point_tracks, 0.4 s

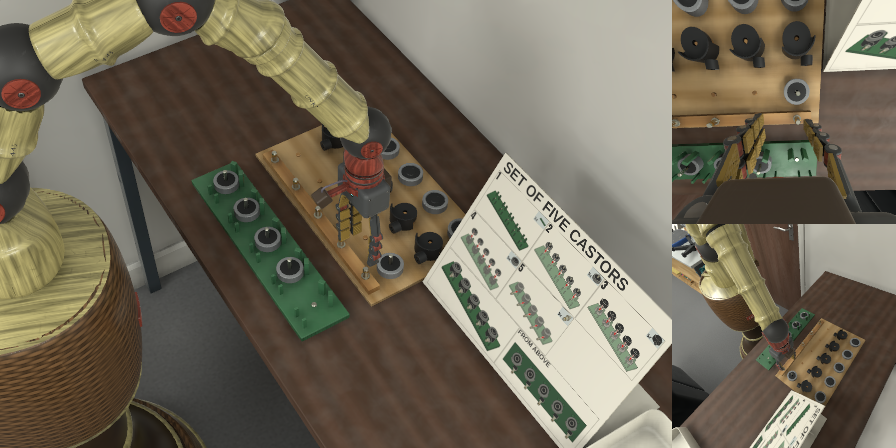R 45 33 1794, 0 64 77, 52 66 -54, 64. Base. Camera 1491, -1 -64 -77
0: (362.0, 197.2, 1.702)
1: (348.0, 225.8, 1.817)
2: (373.1, 257.2, 1.771)
base: (0.000, 0.000, 0.000)

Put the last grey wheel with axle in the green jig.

0: (392.2, 200.0, 1.712)
1: (377.0, 228.4, 1.827)
2: (402.6, 259.5, 1.782)
